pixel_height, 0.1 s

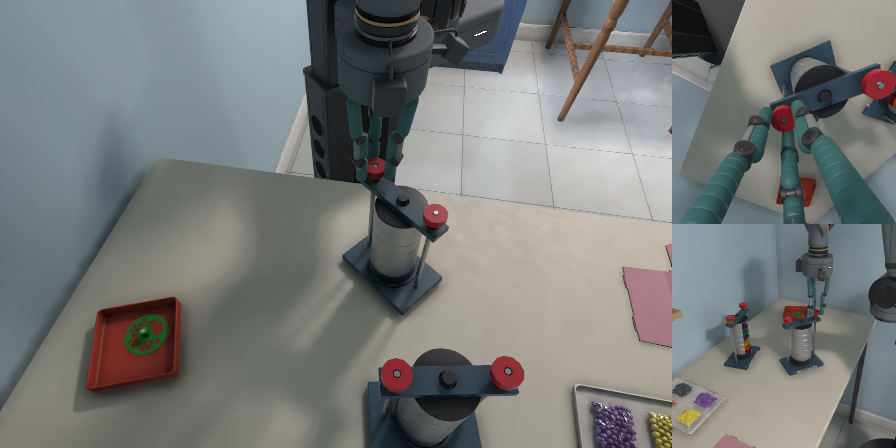R 45 431 414, 0 100 1, 88 1 -47, 29. Base. Camera 657, -2 81 59, 100 2 0

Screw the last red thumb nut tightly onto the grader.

R375165225499555501491 B500500500
